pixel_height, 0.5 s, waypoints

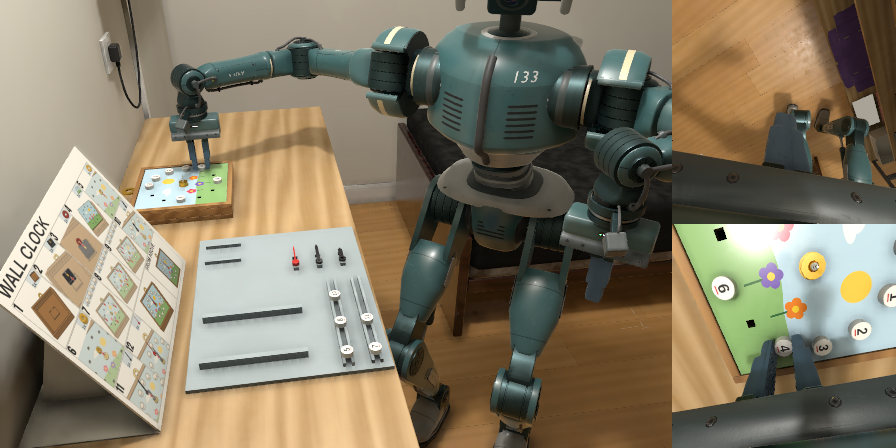R -343 634 1338, 0 100 1, -99 0 -14, 18. L 352 542 692, 0 100 1, -83 0 55, 0. Base. Camera 690, -1 52 85, 100 3 0

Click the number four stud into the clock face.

R201166046499501500482 L594290147 B500500500
